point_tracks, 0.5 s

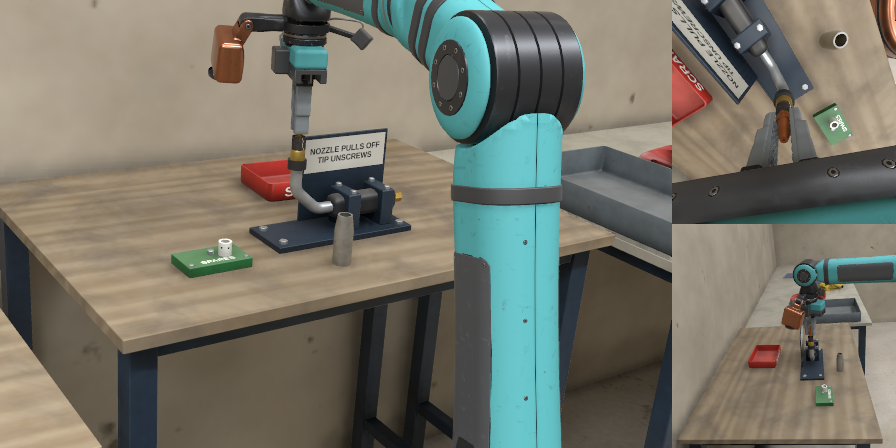R -54 -149 1438, -7 93 35, 24 36 -90, 14. Camera 1392, 7 -93 -35
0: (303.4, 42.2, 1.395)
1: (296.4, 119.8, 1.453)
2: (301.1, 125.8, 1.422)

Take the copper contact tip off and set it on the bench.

0: (303.7, 39.8, 1.395)
1: (292.2, 119.6, 1.439)
2: (305.1, 121.3, 1.435)
